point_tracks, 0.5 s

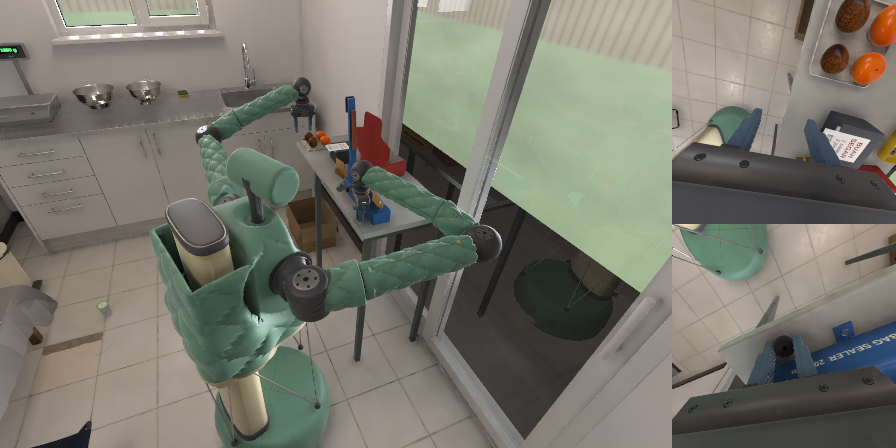R 98 -33 1476, -1 79 61, -17 -60 78, 25. L -167 -486 1821, -2 80 61, 93 -21 31, 60. Base. Camera 885, 2 -79 -61
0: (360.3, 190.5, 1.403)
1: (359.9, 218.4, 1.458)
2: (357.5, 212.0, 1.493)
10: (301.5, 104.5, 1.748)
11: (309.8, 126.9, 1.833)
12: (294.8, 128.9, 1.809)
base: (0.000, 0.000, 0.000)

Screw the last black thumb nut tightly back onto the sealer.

0: (360.5, 188.5, 1.398)
1: (359.9, 216.1, 1.455)
2: (357.8, 210.5, 1.486)
10: (301.5, 104.5, 1.748)
11: (309.8, 127.0, 1.833)
12: (294.8, 129.0, 1.809)
